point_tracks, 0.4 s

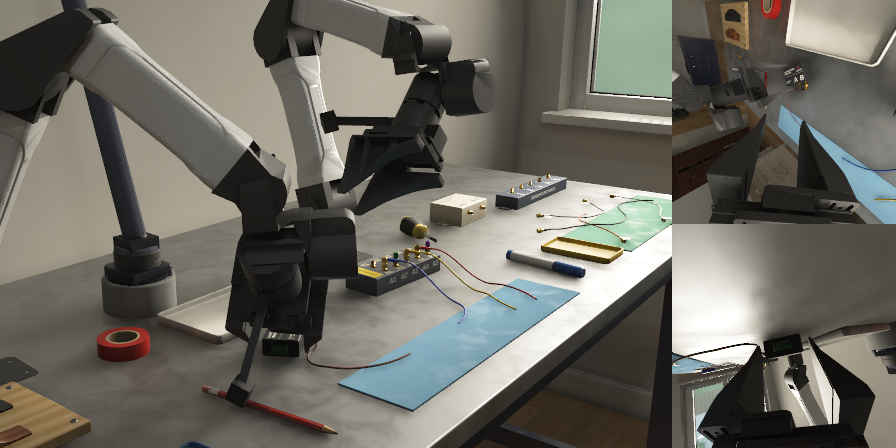R -67 144 979, 5 41 91, -99 -8 9, 60. L 22 -35 1062, -39 81 -43, 46 58 68, 45. Camera 417, 0 -96 -27
0: (266.8, 311.2, 0.870)
1: (312.6, 345.5, 0.975)
2: (246.5, 339.6, 0.982)
10: (385.4, 125.9, 1.113)
11: (362.5, 210.7, 1.084)
12: (340.5, 181.0, 1.040)

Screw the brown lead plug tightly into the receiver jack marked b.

0: (266.1, 302.2, 0.860)
1: (313.1, 337.9, 0.966)
2: (243.0, 331.7, 0.973)
10: (385.3, 126.0, 1.113)
11: (362.5, 210.9, 1.084)
12: (340.4, 181.1, 1.040)
